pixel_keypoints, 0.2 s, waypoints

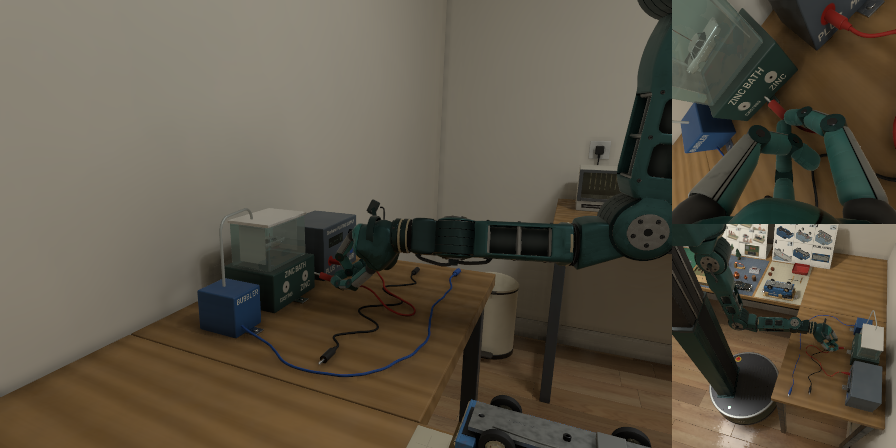R 1 99 872, -63 55 55, 70 71 10, 14, tips 0 29 106, 8 5 149, -7 4 150. Base. Camera 354, -1 -97 -23

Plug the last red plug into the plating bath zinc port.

R534527511493570519501581516t500500499i493496496m507496496
